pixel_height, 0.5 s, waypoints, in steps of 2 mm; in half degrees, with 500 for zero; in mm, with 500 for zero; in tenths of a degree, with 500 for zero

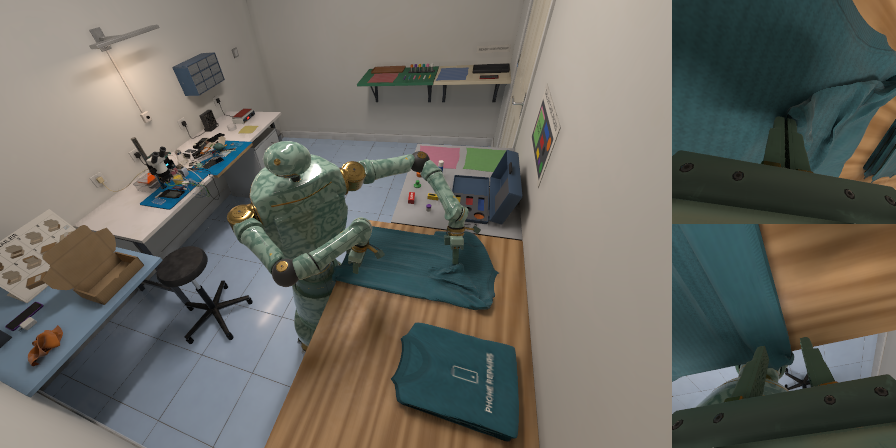R -47 940 786, -14 99 7, -36 1 -93, 40. L 361 1054 859, -3 90 -43, -18 -43 -88, 2. Base. Camera 1884, -9 67 74, 99 14 0

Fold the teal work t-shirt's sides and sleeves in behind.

R357265472 L455255416500500500522 B500500500
